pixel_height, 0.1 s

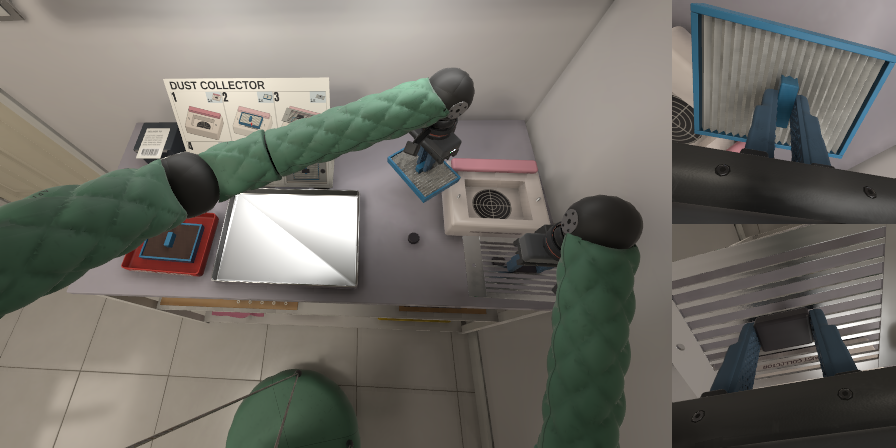R 360 627 181, 0 100 0, -100 0 8, 43. L 183 618 442, 1 100 0, -53 0 85, 13. Base. Camera 775, -5 91 42, 100 6 0

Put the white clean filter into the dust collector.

R525265149500500500490 L444165161500473500487 B500500500
